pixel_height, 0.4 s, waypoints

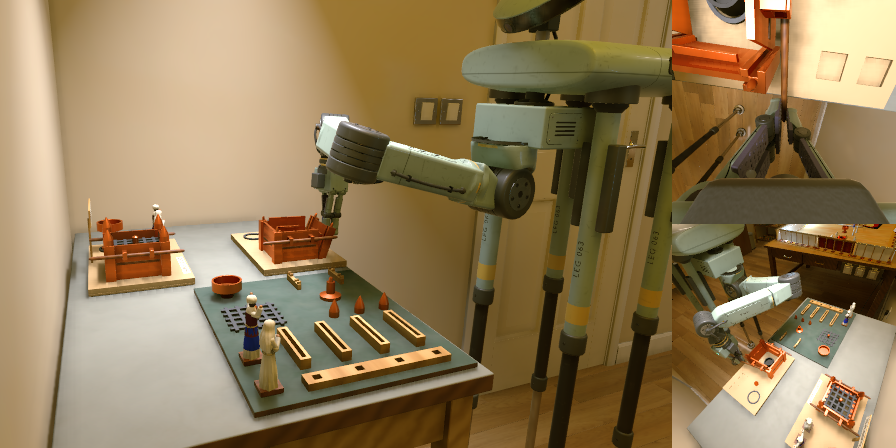R -9 334 1255, -3 99 -10, -52 7 85, 6. Base. Camera 383, 1 25 97, 100 -3 0

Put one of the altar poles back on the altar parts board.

R327227048500500500494 B500500500
